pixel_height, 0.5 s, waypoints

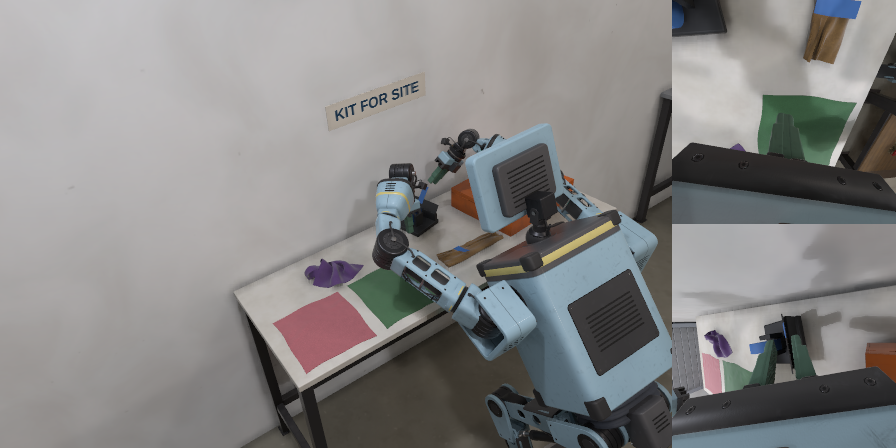R 242 1060 1772, -65 76 -2, 61 53 59, 22. L 116 1075 1485, 6 99 -15, 40 -16 -90, 0. Base. Camera 1213, -7 56 82, 99 13 0

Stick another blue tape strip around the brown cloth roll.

R427186127500500500497 L409228139
